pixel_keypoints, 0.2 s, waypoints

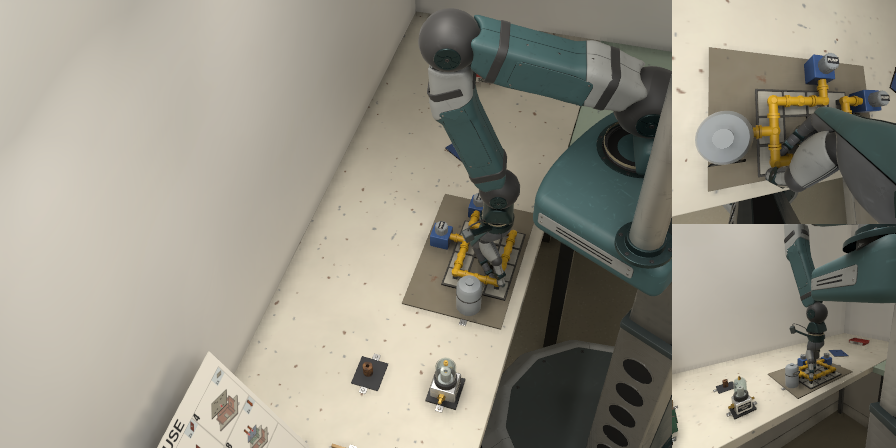R 325 110 1794, 32 91 25, -28 -16 95, 12, tips 15 28 125, 15 65 126, 7 44 67. Base. Camera 2315, -9 -63 -77

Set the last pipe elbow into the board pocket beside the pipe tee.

R639490500659573498651567501t500500500i500500500m500500502 B500500500
